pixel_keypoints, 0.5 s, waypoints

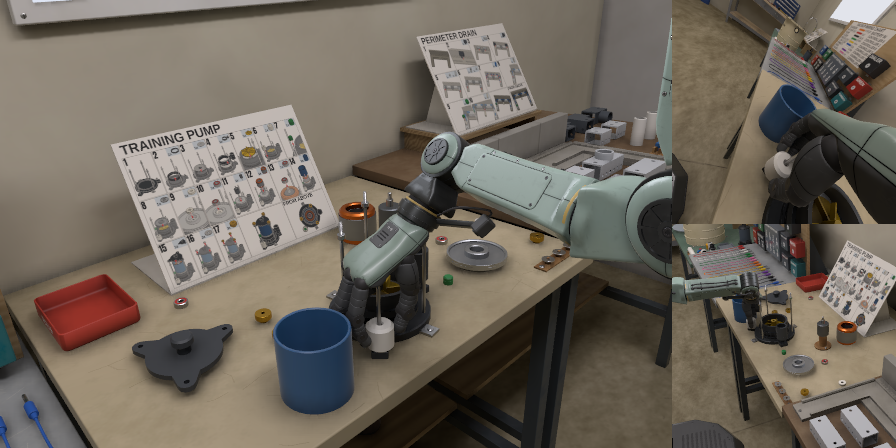R 67 153 810, 4 92 40, -93 18 -32, 42, tips 19 26 149, 31 87 150, 8 87 149, -14 52 68. Base. Camera 516, -6 -91 -40

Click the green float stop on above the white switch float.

R543533494564634495523650493t500496500i500502500m500503500r500496511 B499500500
